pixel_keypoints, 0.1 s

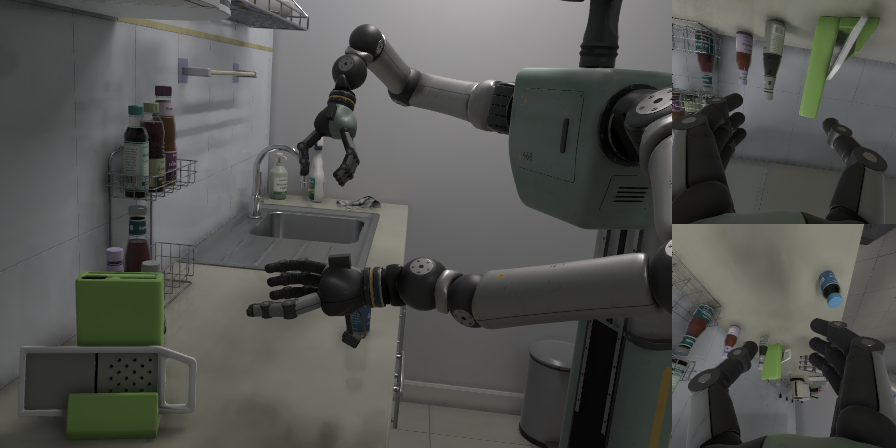R -27 -110 1352, -24 95 -21, 94 18 -27, 60, tips 0 -40 145, 23 38 147, 0 37 146, -23 38 147. L -102 107 970, -98 9 19, -16 28 -95, 92, tips 0 56 145, 23 -54 147, 0 -54 147, -23 -54 147. Base. Camera 502, 6 -97 -22

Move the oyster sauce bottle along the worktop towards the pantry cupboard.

R509331500480407506518414506t500500500i500500500m500500500r500500499 L489598526403633521423592525t500500500i500499500m500500500r500500500 B500500500
